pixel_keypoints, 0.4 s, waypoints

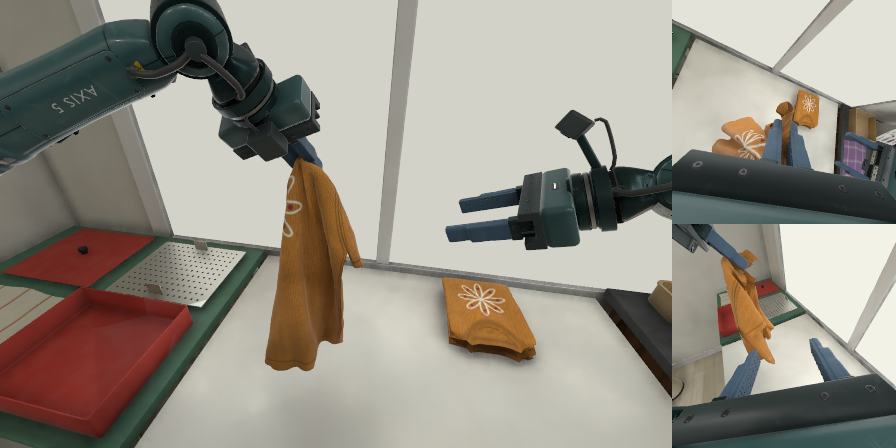R 176 -8 408, -75 13 65, 51 -50 70, 69. L -37 -83 425, 43 41 81, 90 -22 -37, 7. Base. Head 12 30. Camera 1365, 0 -87 -50

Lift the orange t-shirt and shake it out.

R715482571605522526618468542 L422317507485406499465412508 E500500
